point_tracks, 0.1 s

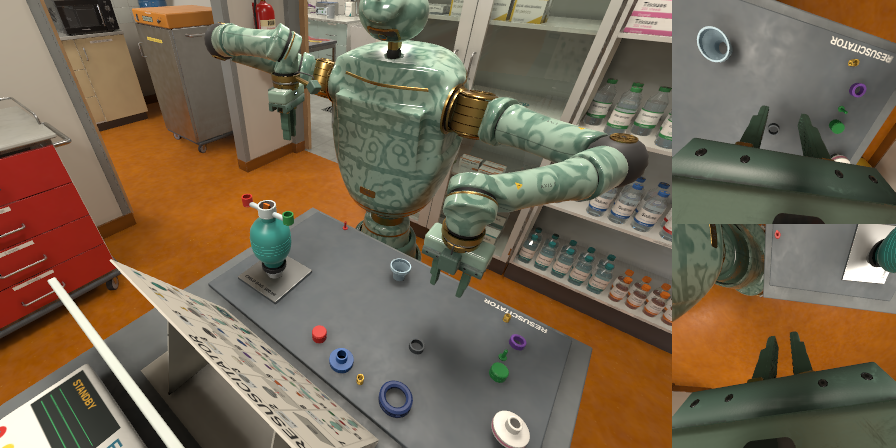R -124 -243 899, -2 80 60, -33 57 -76, 18. L 220 118 663, 4 75 66, 79 38 -48, 42. Base. Camera 625, 2 -79 -61
0: (285.5, 85.6, 0.827)
1: (291.6, 129.8, 0.914)
2: (285.4, 135.0, 0.885)
10: (459.2, 239.1, 0.584)
11: (462.0, 290.3, 0.648)
12: (432.0, 275.7, 0.678)
base: (0.000, 0.000, 0.000)

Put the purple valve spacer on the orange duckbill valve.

0: (285.5, 85.6, 0.827)
1: (291.5, 129.8, 0.914)
2: (285.3, 135.0, 0.885)
10: (486.3, 255.2, 0.584)
11: (486.6, 304.5, 0.649)
12: (455.6, 289.1, 0.679)
